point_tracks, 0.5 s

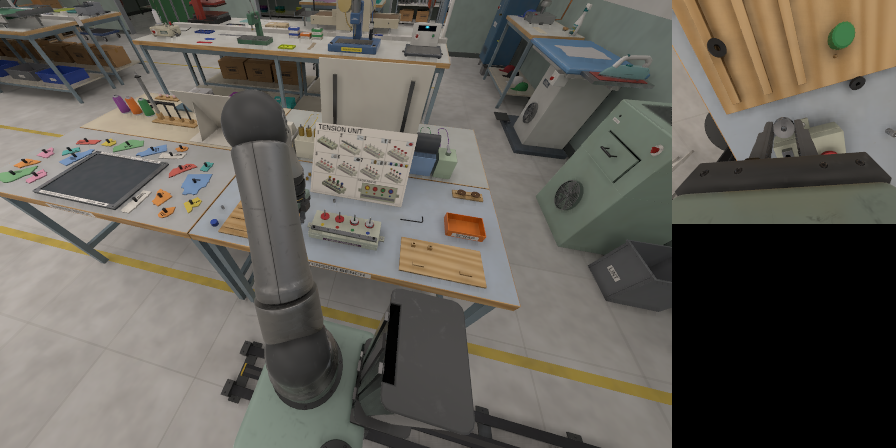R -139 -16 896, 0 64 77, 43 -69 58, 29. Base. Camera 736, 0 -64 -77
0: (295.2, 196.4, 0.804)
1: (296.0, 223.2, 0.882)
2: (302.4, 214.7, 0.911)
base: (0.000, 0.000, 0.000)

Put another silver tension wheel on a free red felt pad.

0: (318.6, 181.6, 0.767)
1: (316.4, 210.0, 0.848)
2: (324.2, 203.7, 0.869)
